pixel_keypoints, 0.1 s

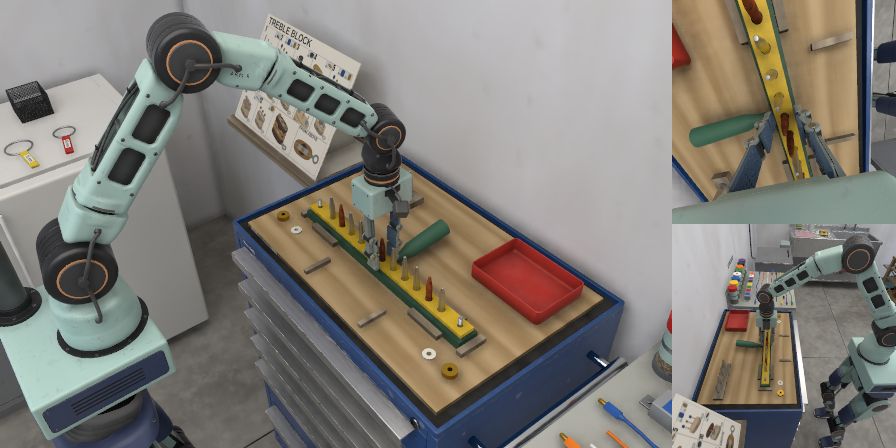R 91 57 1271, 6 77 63, -81 40 -42, 34. Base. Camera 905, -6 -78 -63

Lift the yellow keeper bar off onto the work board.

R545469500550539494542545506 B500500500
